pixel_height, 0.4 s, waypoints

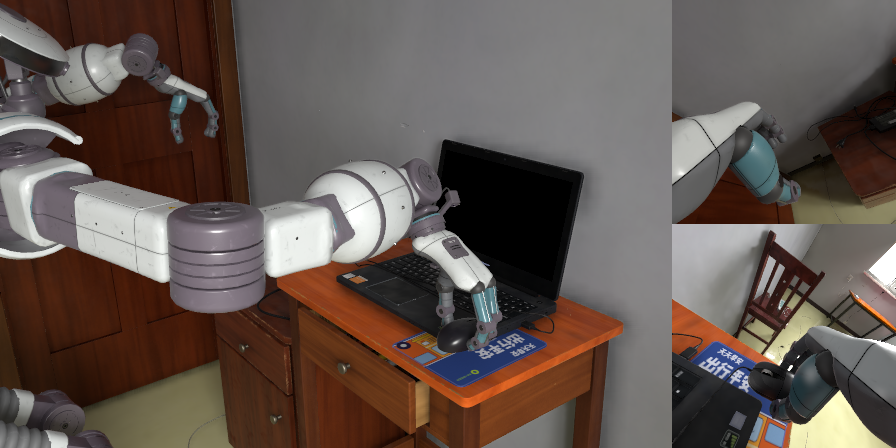R 187 587 1083, -1 100 0, 57 1 -82, 53, tips 21 20 153, 30 93 155, 6 93 154. L -402 422 1937, 0 100 0, -77 0 -63, 73, tips 22 -11 153, 30 -105 154, 6 -105 154. Camera 825, -2 34 94, 100 5 0

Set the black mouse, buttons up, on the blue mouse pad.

R469336228500501500485t501519497i500489498m500494499 L194133403500501500501t500500500i500499500m500500500
